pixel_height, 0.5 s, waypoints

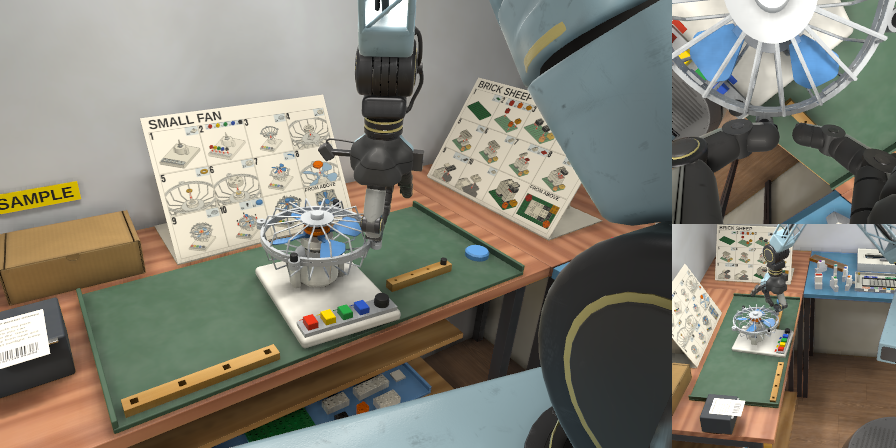R 79 423 793, 2 100 8, 26 -9 96, 12, tips 0 -17 153, 30 124 157, 0 18 160, -30 123 159. Camera 566, 1 46 89, 100 -1 0

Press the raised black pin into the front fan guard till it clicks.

R378232134501500500512t500488512i500500501m500500500r500502498
